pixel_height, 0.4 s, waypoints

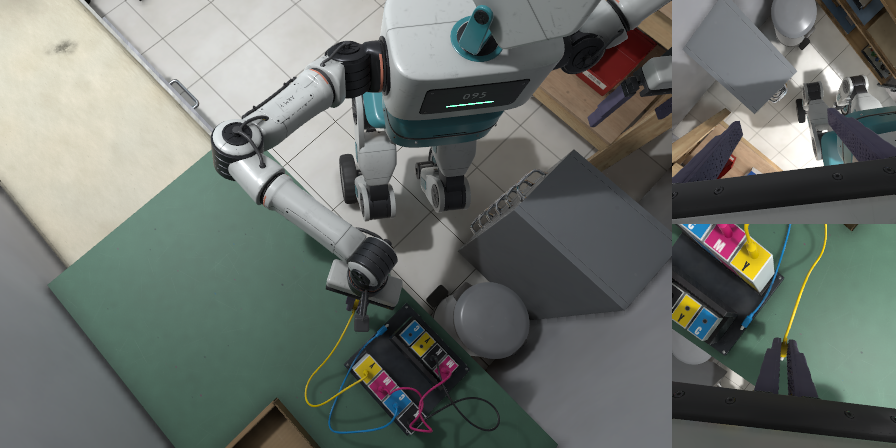R 42 938 71, -6 98 -19, -95 -1 30, 10. L 582 792 432, 0 100 0, -99 0 -13, 128. Base. Camera 1038, 0 97 25, 100 0 0

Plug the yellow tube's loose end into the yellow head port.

R389317154441507520490 L628114245 B500500500
